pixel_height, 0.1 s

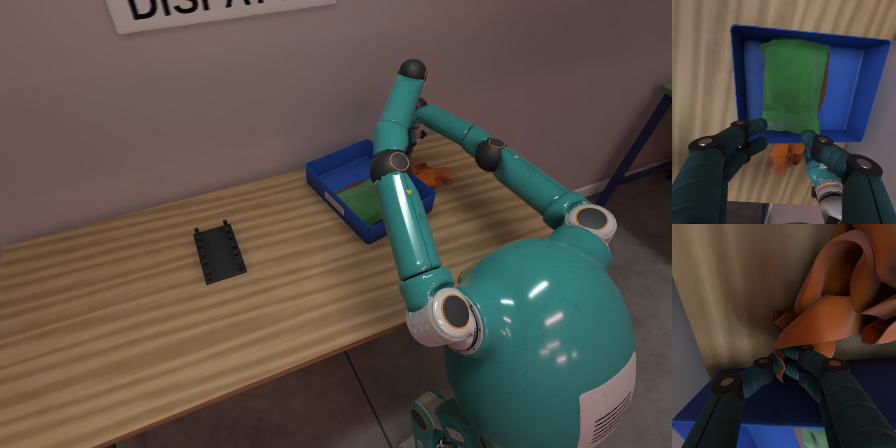R 230 932 1211, -17 98 8, 43 15 -89, 0, tips 0 -9 147, 12 6 149, -12 6 148. L 183 716 1008, -6 99 9, -56 -11 82, 36, tips 0 27 146, 12 -26 147, -12 -26 147. Base. Camera 977, 1 72 69, 100 -1 0

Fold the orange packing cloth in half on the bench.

R395161045t500516492i500486493m500487493 L395145260500500500501t500500500i500500500m500500500 B500500500
